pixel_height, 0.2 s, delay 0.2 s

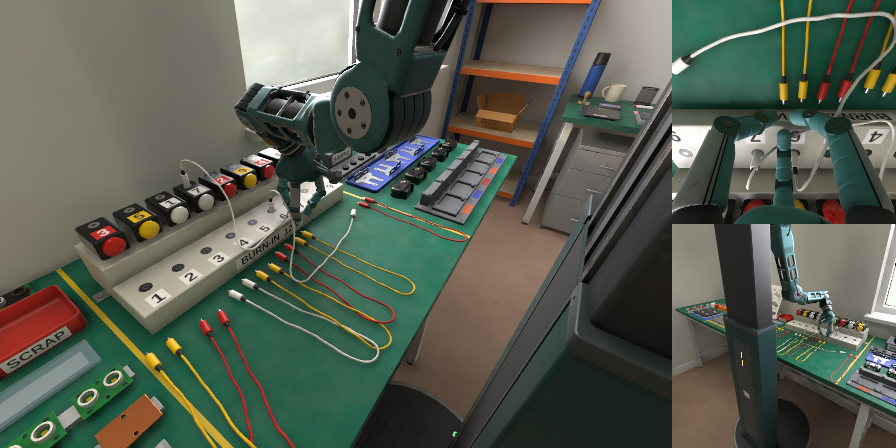R -76 378 581, -5 100 3, -91 -3 -42, 19, tips 0 -18 152, 15 9 152, -15 9 152. Base. Camera 442, 1 58 82, 100 -2 0

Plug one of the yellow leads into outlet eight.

R305216056517500524494t500502499i498499499m502498499 B500500500
